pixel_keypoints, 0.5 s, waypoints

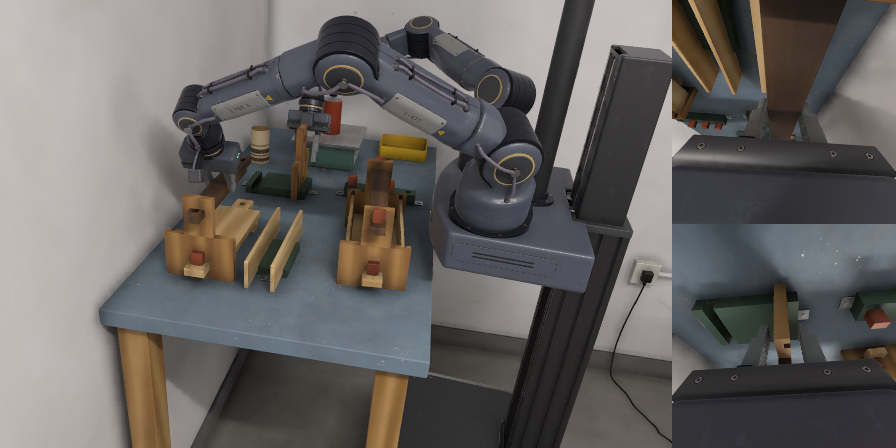R -84 -182 1579, -12 99 6, 99 13 -11, 36. L -240 -84 1217, 3 53 85, -98 -13 12, 36. Base. Camera 647, 7 -89 -46

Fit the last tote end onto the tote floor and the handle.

R473336500457400500477404500 L373385500380438498390439501
